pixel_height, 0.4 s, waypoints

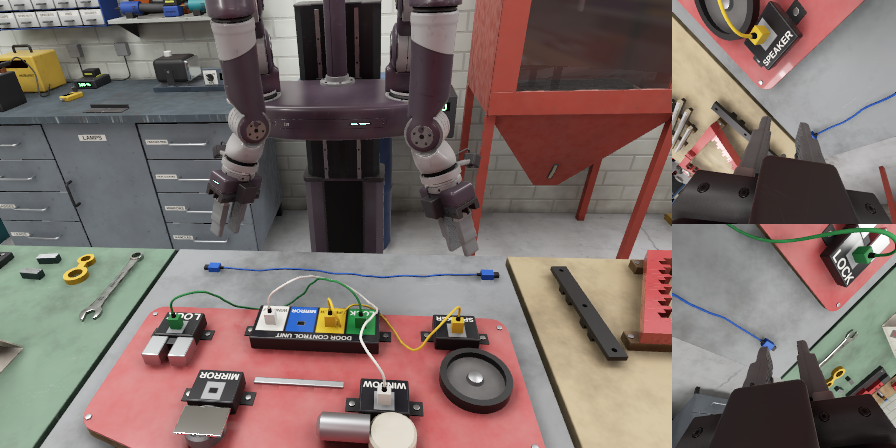R -249 463 756, -34 93 -11, -60 -31 -74, 32. L 212 461 658, 32 93 -18, -44 31 84, 32. Base. Camera 618, -2 52 85, 100 5 0

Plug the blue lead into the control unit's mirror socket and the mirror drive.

R218238101530471526500 L475249102526528468500
